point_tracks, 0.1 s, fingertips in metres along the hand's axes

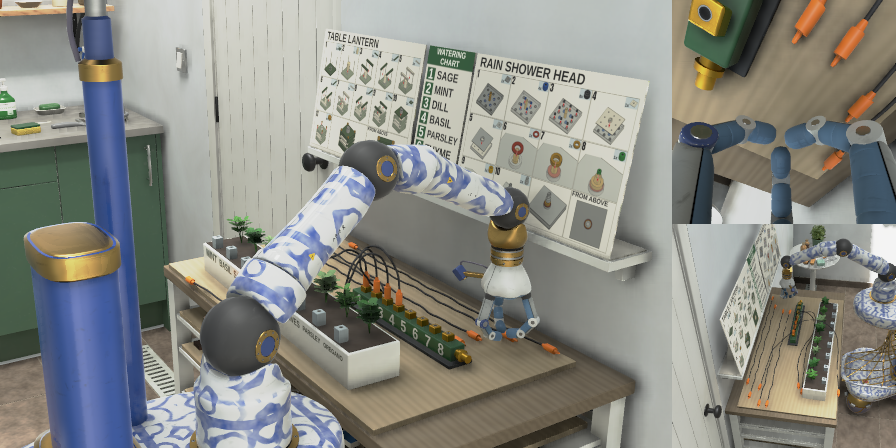R 315 212 1647, 2 96 28, 84 -17 51, 12, tips 0 -17 134, 12 3 128, -12 4 129. Base. Camera 1623, 0 -95 -31
0: (505.3, 275.5, 1.613)
1: (496.9, 337.8, 1.639)
2: (509.5, 333.8, 1.655)
3 thumb: (0.000, -0.017, 0.134)
4 index: (0.012, 0.003, 0.128)
5 middle: (-0.012, 0.004, 0.129)
base: (0.000, 0.000, 0.000)

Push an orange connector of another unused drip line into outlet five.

0: (500.4, 279.6, 1.617)
1: (489.5, 344.0, 1.631)
2: (509.0, 338.3, 1.657)
3 thumb: (0.000, -0.023, 0.132)
4 index: (0.020, 0.011, 0.132)
5 middle: (-0.020, 0.012, 0.132)
